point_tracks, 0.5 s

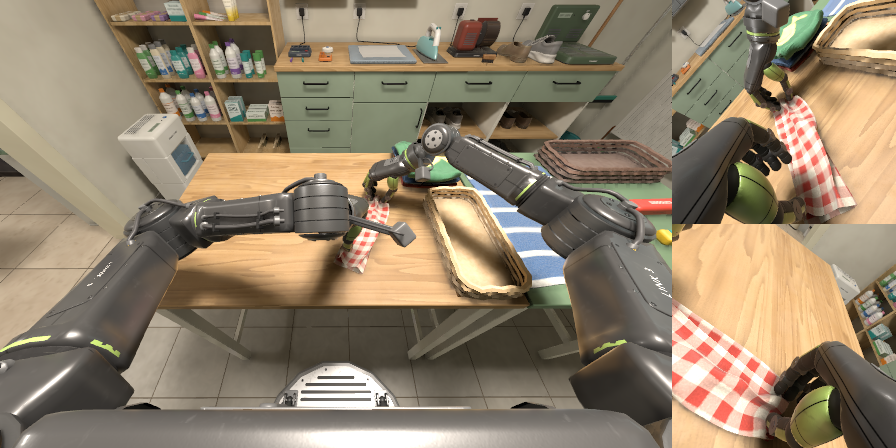R 123 -78 656, -3 64 76, -93 -29 21, 20, tips 15 29 124, 21 64 125, 4 65 125, -13 65 122, -28 67 109. L 37 27 484, 2 60 80, -35 75 -56, 38, tips 15 -20 125, 21 -73 126, 4 -73 125, -13 -73 122, -28 -76 109. Base. Head 0 50. Camera 478, 0 -64 -77
0: (385.0, 161.5, 0.564)
1: (383.7, 198.3, 0.652)
2: (370.2, 194.7, 0.660)
3: (0.015, 0.029, 0.124)
4: (0.021, 0.064, 0.125)
5: (0.004, 0.065, 0.125)
6: (-0.013, 0.065, 0.122)
7: (-0.028, 0.067, 0.109)
10: (355.0, 196.8, 0.389)
11: (347.7, 246.2, 0.468)
12: (356.0, 225.1, 0.501)
13: (0.015, -0.020, 0.125)
14: (0.021, -0.073, 0.126)
15: (0.004, -0.073, 0.125)
16: (-0.013, -0.073, 0.122)
17: (-0.028, -0.076, 0.109)
base: (0.000, 0.000, 0.000)
head: (-0.001, 0.872)

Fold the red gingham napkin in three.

0: (384.8, 162.0, 0.565)
1: (379.4, 197.5, 0.655)
2: (372.8, 195.7, 0.659)
3: (0.018, 0.056, 0.114)
4: (0.021, 0.050, 0.121)
5: (0.004, 0.057, 0.122)
6: (-0.013, 0.058, 0.122)
7: (-0.028, 0.060, 0.109)
10: (355.0, 196.8, 0.388)
11: (347.7, 246.2, 0.468)
12: (356.0, 225.1, 0.501)
14: (0.021, -0.073, 0.125)
15: (0.004, -0.074, 0.125)
16: (-0.013, -0.074, 0.122)
17: (-0.027, -0.076, 0.109)
